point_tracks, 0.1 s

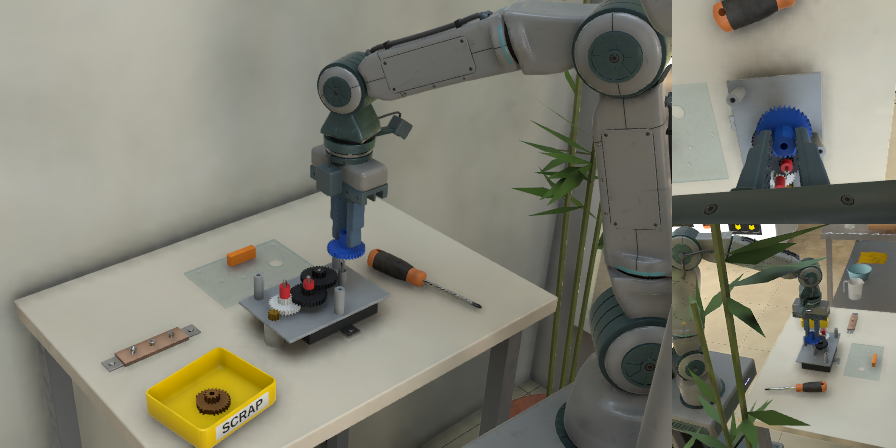R 15 13 1269, -2 88 48, 64 38 -67, 20. Camera 1617, 2 -87 -49
0: (348.0, 155.1, 1.211)
1: (336.7, 227.0, 1.282)
2: (354.9, 238.0, 1.256)

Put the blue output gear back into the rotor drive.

0: (344.7, 162.1, 1.218)
1: (337.5, 235.7, 1.283)
2: (346.7, 241.4, 1.270)
